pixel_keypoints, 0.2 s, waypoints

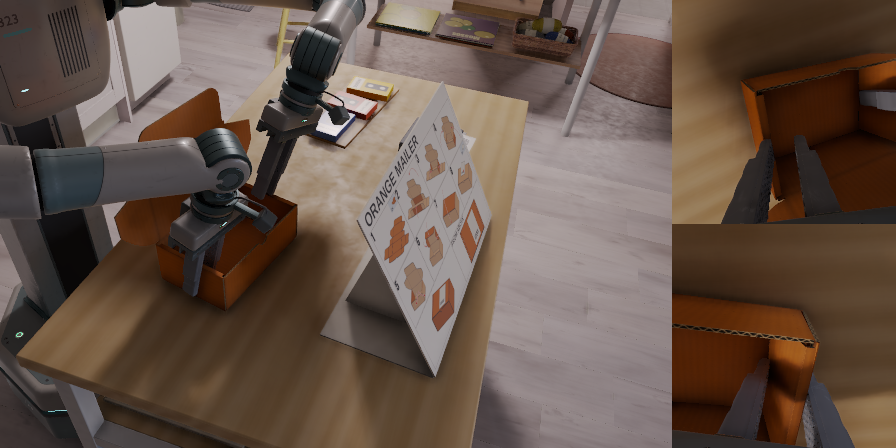R -228 93 983, -27 69 67, -49 50 -72, 31. L -129 -64 1066, -38 81 45, -44 27 -86, 23. Base. Camera 768, 6 -74 -67

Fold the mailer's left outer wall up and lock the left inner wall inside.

R370514496368578491352599498 L450368507420458504435449508 B500500500
